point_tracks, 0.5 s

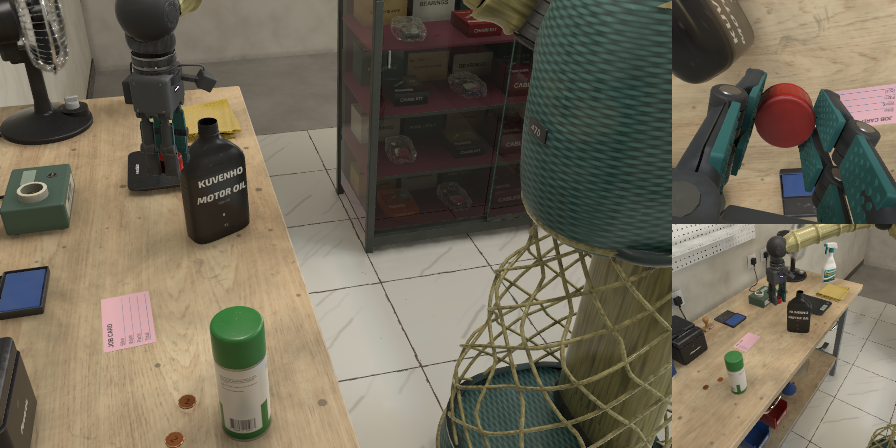R -266 -105 1071, -2 84 55, -11 54 -83, 37. Camera 716, 1 -83 -56
0: (156.9, 84.6, 1.005)
1: (172.2, 148.4, 1.095)
2: (160.8, 165.1, 1.047)

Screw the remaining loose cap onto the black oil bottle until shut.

0: (177.5, 31.3, 1.025)
1: (185.9, 98.9, 1.111)
2: (186.6, 111.2, 1.071)
